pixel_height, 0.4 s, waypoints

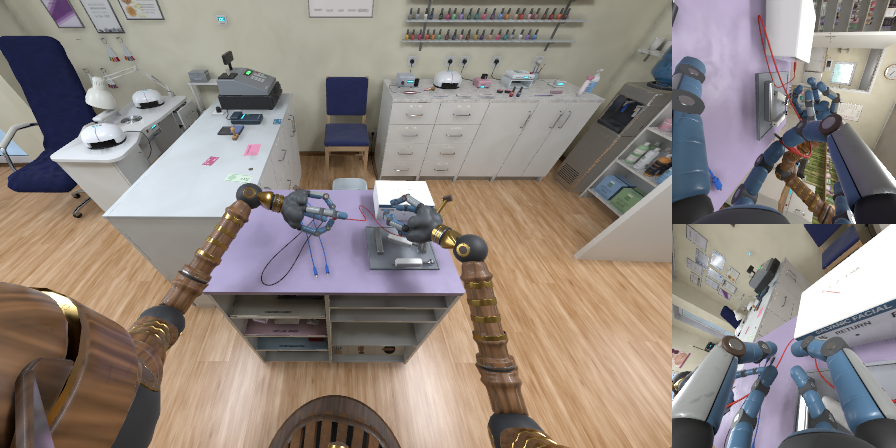R 206 572 612, -53 25 81, 5 96 -27, 35, tips 0 -27 179, 27 0 178, 0 28 178, -27 0 179. L -5 573 574, 94 35 -1, 23 -62 75, 3, tips 0 11 163, 133 0 167, 0 -12 163, -133 1 167. Base. Camera 701, 0 72 69, 100 0 0

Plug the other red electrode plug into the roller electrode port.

R377208130482482546501t500499500i500500500m500500500r500500500 L336213128563491480497t500497498i499500500m500506496 B500500500
